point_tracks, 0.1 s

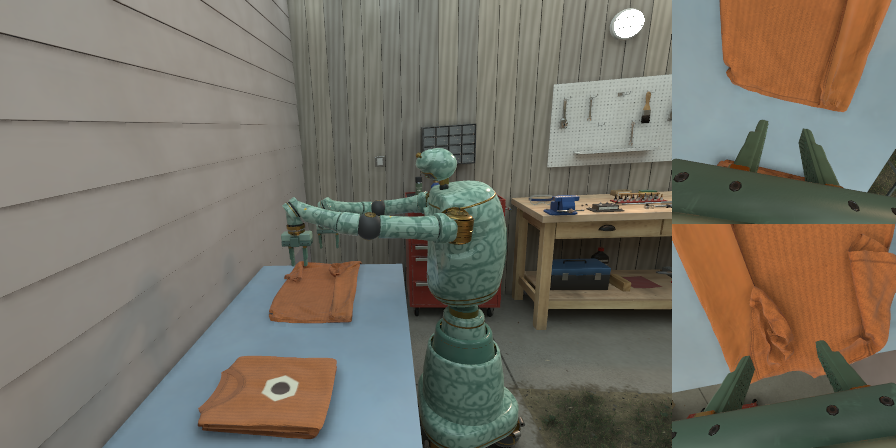R -35 113 1820, 6 96 27, -99 2 13, 73. L -140 148 1351, 7 97 25, 99 -3 -15, 38. Base. Camera 723, -7 -96 -25
0: (326.7, 222.4, 1.788)
1: (337.2, 244.7, 1.813)
2: (319.3, 244.9, 1.826)
10: (295.5, 231.6, 1.321)
11: (305.9, 261.5, 1.347)
12: (291.2, 261.8, 1.355)
base: (0.000, 0.000, 0.000)

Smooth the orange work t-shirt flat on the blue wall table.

0: (327.7, 225.6, 1.780)
1: (338.3, 247.8, 1.805)
2: (320.3, 248.1, 1.818)
